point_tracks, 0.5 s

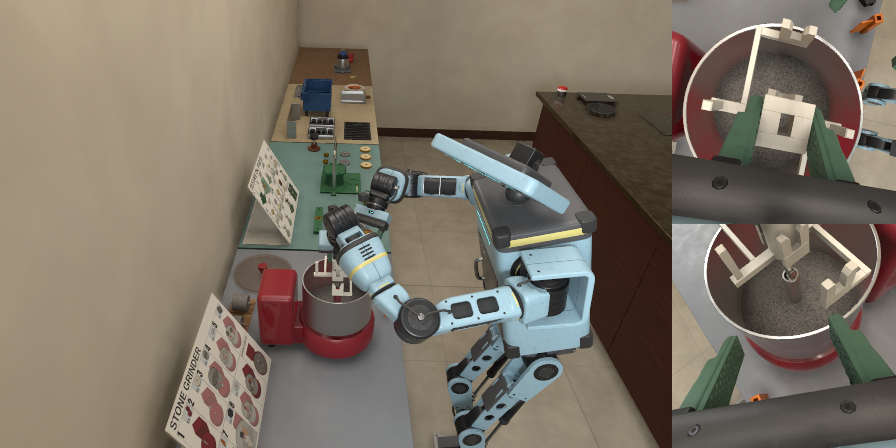R 77 68 1557, -36 92 -14, -88 -28 39, 72. L 7 98 1459, -2 50 87, 100 3 1, 35. Base. Camera 1197, 2 -83 -56
0: (373.3, 209.4, 1.574)
1: (373.4, 249.6, 1.539)
2: (346.6, 240.7, 1.574)
10: (338.5, 237.0, 1.355)
11: (347.0, 257.0, 1.459)
12: (327.9, 256.5, 1.459)
base: (0.000, 0.000, 0.000)

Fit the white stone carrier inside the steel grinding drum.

0: (373.4, 209.3, 1.574)
1: (373.5, 249.5, 1.539)
2: (346.6, 240.6, 1.574)
10: (338.5, 249.1, 1.374)
11: (343.5, 267.6, 1.478)
12: (330.8, 267.2, 1.478)
